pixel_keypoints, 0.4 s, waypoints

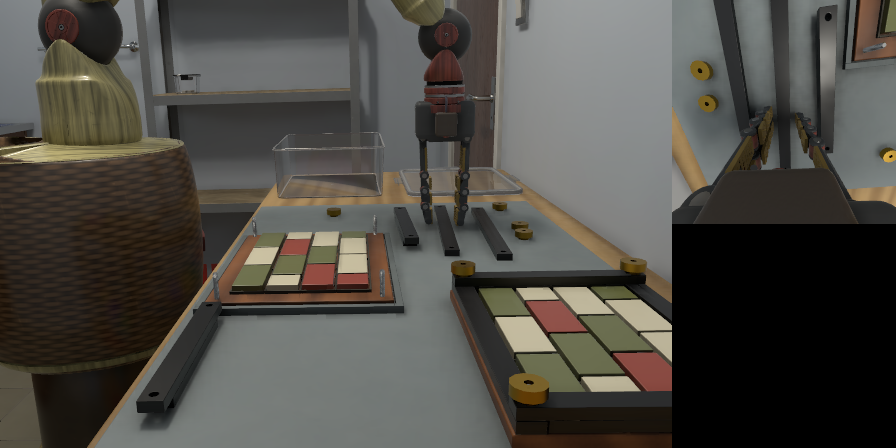R 178 -22 1020, 4 97 24, -100 1 10, 36. Camera 268, -3 -97 -24

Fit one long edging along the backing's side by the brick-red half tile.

R606373500616481501597480499
